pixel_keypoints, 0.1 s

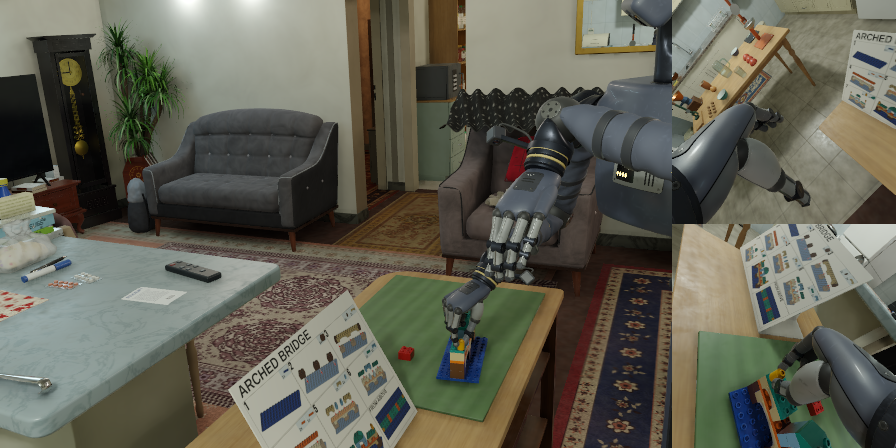R 280 262 1439, -9 97 22, -88 3 -48, 3, tips 15 34 124, 16 59 125, 7 45 63, -10 42 56, -22 41 51. L 270 53 972, 6 96 29, 70 -25 67, 96, tips 15 12 123, 21 -106 124, 4 -106 125, -13 -107 122, -28 -104 102. Base. Camera 792, -6 -96 -29

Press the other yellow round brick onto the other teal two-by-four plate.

R630599501626674499620675502t502518493i503482493m500500500r500500500l500500500 L677436500694535500655567500 B500500500
